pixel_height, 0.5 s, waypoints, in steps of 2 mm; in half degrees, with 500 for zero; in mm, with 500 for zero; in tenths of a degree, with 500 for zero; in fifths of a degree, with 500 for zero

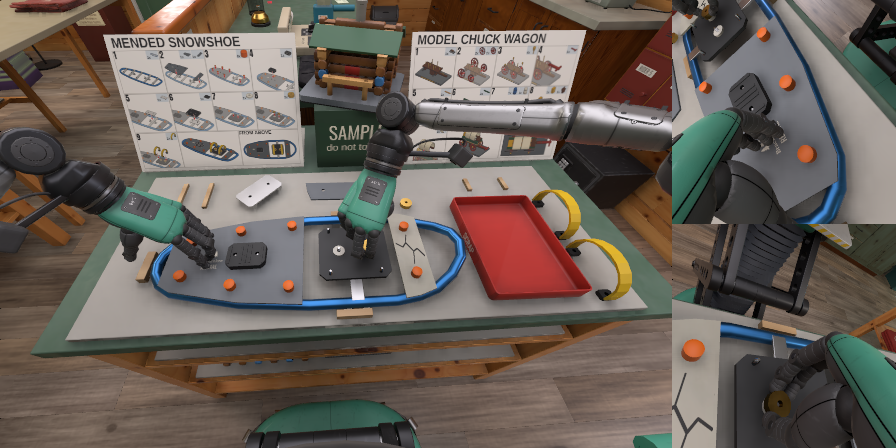R 64 397 274, 0 100 1, -44 0 -90, 17, tips 17 30 124, 24 62 125, 7 63 124, -10 43 56, -22 42 51. L -286 394 241, -23 97 -1, -97 -23 -6, 96, tips 15 12 123, 21 -106 124, 4 -106 125, -13 -107 122, -28 -104 102. Base. Head -3 43. Camera 1276, 1 78 63, 100 -1 0

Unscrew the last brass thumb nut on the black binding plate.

R367242440499375499485t498521493i498491497m499492497r500499500l500500500 L169260437498500504500t500500500i500500500m500497501 B500500500
